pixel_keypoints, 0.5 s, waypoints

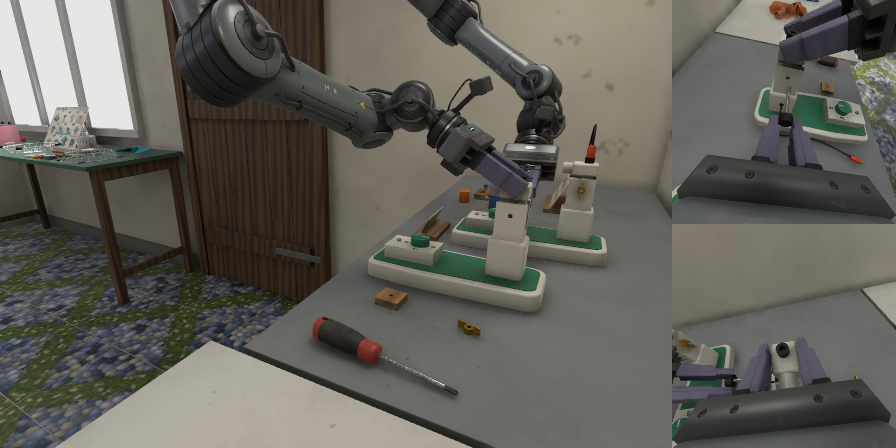R 280 -62 601, 72 64 -27, -54 28 -79, 37. L 332 -45 710, -41 78 -48, -85 -15 50, 18. Base. Camera 1127, -2 -95 -32

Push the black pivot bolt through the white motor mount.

R618370500683434494678443506 L696394482674462478691465484 B500500500
